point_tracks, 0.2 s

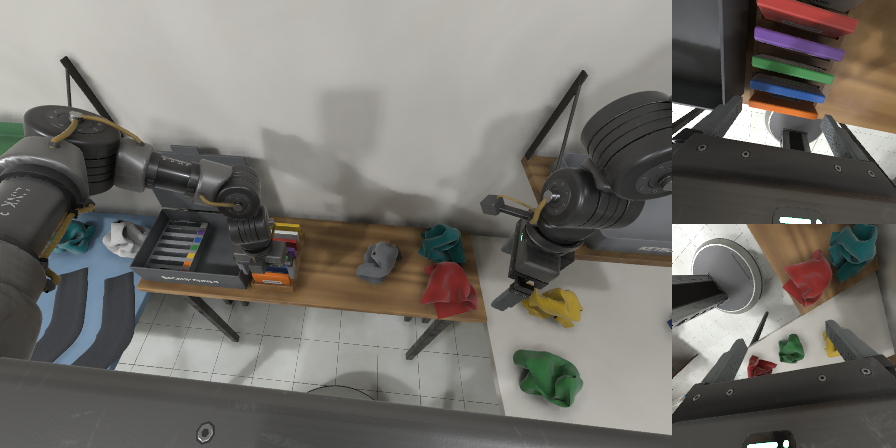R 302 90 520, 0 58 82, 44 -73 52, 110. L -173 122 755, 0 58 81, 99 8 -6, 110. Base. Head 6 54. Camera 778, 0 -58 -81
0: (543.6, 237.2, 0.422)
1: (498.9, 305.6, 0.486)
2: (508.8, 245.3, 0.554)
10: (258.3, 246.4, 0.657)
11: (292.9, 272.6, 0.751)
12: (243.7, 268.0, 0.759)
base: (0.000, 0.000, 0.000)
head: (0.100, 0.951)

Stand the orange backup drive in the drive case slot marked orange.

0: (543.3, 237.2, 0.422)
1: (498.7, 305.5, 0.486)
2: (508.6, 245.3, 0.554)
10: (258.5, 246.9, 0.659)
11: (293.1, 272.9, 0.753)
12: (243.9, 268.3, 0.761)
